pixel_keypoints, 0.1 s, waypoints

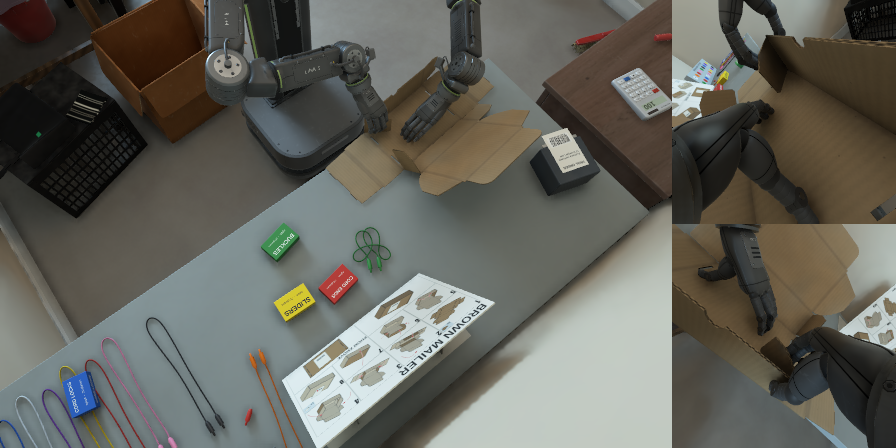R 100 -282 1276, -2 34 94, 68 69 -24, 27, tips 13 24 103, 17 62 105, 3 64 104, -10 63 103, -23 65 92. L 242 -284 1337, -2 34 94, 78 -58 23, 81, tips 13 31 89, 17 -110 89, 3 -111 90, -11 -111 87, -26 -105 69. Base. Camera 1939, 1 -33 -94

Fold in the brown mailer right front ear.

R544300502535333501545346502t501503500i500497500m500496501r500496500l500496500 L592314503597336502571364504t499499501i500499500m501507505r500500500l500500500 B500500500
